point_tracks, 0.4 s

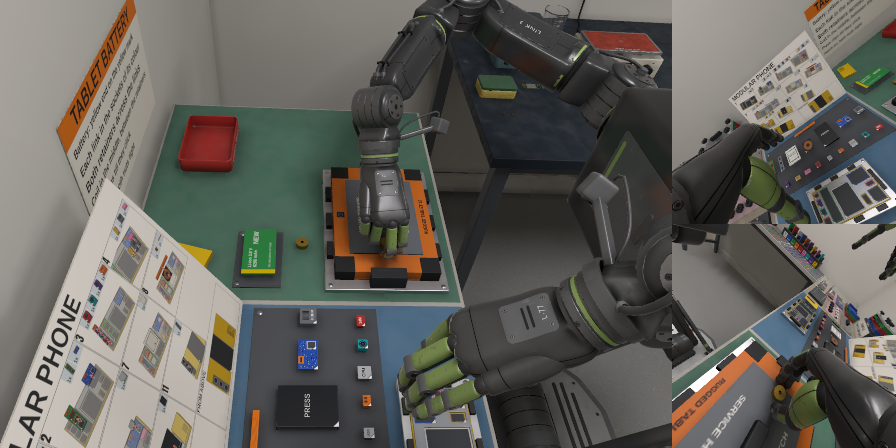R 85 28 902, -6 68 73, 18 73 -66, 25, tips 15 27 124, 24 67 126, 6 67 125, -10 41 66, -22 40 58. L 128 146 512, -7 68 73, 100 2 7, 96, tips 15 12 123, 21 -106 124, 4 -106 125, -13 -107 122, -28 -104 102. Base. Camera 710, 7 -68 -73
0: (395.8, 187.6, 0.815)
1: (382.1, 229.5, 0.917)
2: (388.6, 249.5, 0.887)
3: (0.015, 0.027, 0.124)
4: (0.024, 0.067, 0.126)
5: (0.006, 0.067, 0.125)
6: (-0.010, 0.041, 0.066)
7: (-0.022, 0.040, 0.058)
10: (506.1, 303.6, 0.424)
11: (527.5, 375.0, 0.516)
12: (409.1, 375.1, 0.508)
13: (0.015, 0.012, 0.123)
14: (0.021, -0.106, 0.124)
15: (0.004, -0.106, 0.125)
16: (-0.013, -0.107, 0.122)
17: (-0.028, -0.104, 0.102)
base: (0.000, 0.000, 0.000)

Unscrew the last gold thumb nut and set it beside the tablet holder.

0: (395.9, 187.3, 0.814)
1: (389.9, 230.7, 0.916)
2: (381.3, 248.7, 0.886)
4: (0.024, 0.067, 0.125)
6: (-0.010, 0.040, 0.066)
7: (-0.021, 0.039, 0.060)
10: (506.4, 303.4, 0.424)
11: (527.5, 375.0, 0.516)
12: (409.2, 375.0, 0.507)
